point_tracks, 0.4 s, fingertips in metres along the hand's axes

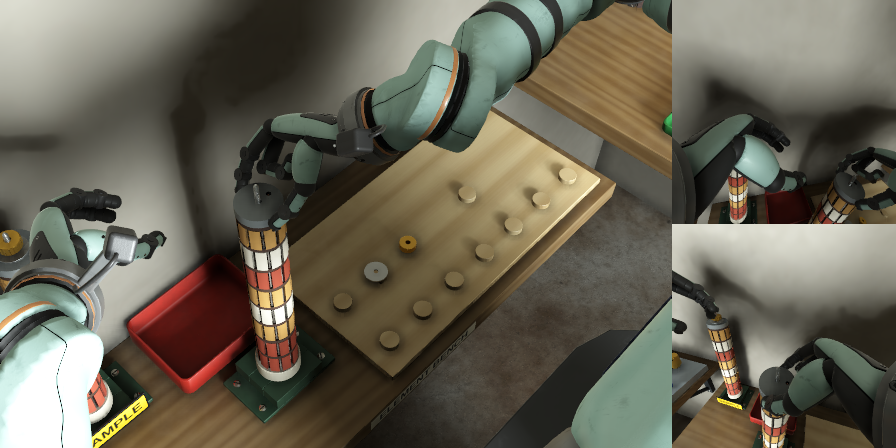R -68 -21 818, -49 79 36, -63 -61 49, 26, tips 13 13 104, 13 65 105, 6 38 52. L -166 0 725, 52 -15 84, 78 49 -39, 40, tips 13 -13 104, 18 -65 105, 4 -66 105. Base. Camera 949, -2 -62 -79
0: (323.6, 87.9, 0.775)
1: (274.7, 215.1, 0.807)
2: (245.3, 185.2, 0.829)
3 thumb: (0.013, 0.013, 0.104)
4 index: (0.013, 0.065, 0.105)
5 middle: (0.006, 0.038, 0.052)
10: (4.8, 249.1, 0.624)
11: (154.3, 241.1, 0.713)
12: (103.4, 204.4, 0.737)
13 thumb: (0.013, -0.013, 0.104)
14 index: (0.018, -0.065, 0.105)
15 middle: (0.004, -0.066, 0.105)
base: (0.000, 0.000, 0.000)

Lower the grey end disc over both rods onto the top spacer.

0: (323.7, 87.7, 0.774)
1: (275.8, 215.9, 0.806)
2: (244.3, 184.0, 0.830)
3 thumb: (0.013, 0.008, 0.107)
4 index: (0.012, 0.076, 0.107)
5 middle: (0.006, 0.037, 0.057)
10: (4.8, 249.1, 0.624)
11: (154.5, 241.4, 0.713)
12: (103.2, 204.4, 0.737)
13 thumb: (0.012, -0.013, 0.104)
